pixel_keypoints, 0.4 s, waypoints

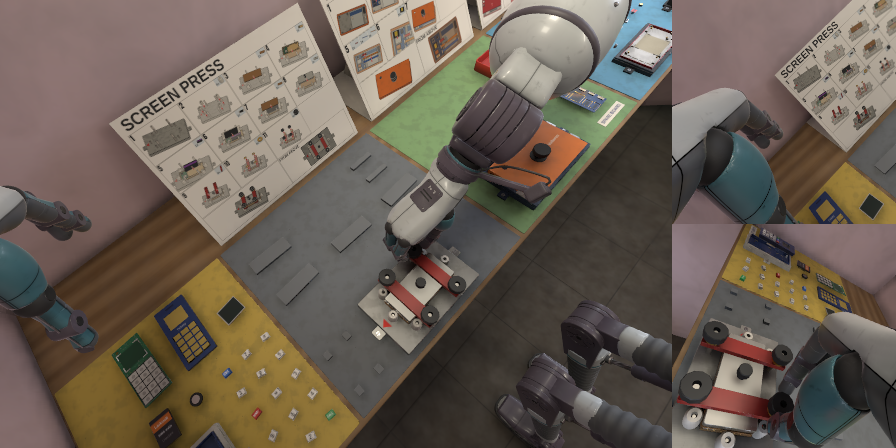R 140 42 619, 11 47 87, -88 45 -13, 11, tips 21 36 154, 23 81 156, 9 54 93. L -280 55 370, 10 47 88, 43 77 -47, 119, tips 21 14 152, 30 -130 154, 6 -130 154. Camera 648, -10 -47 -88

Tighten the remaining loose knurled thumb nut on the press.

R584483501581529500572537502t503530489i505468488m500500493 L131495500t500500500i500500500m500500500
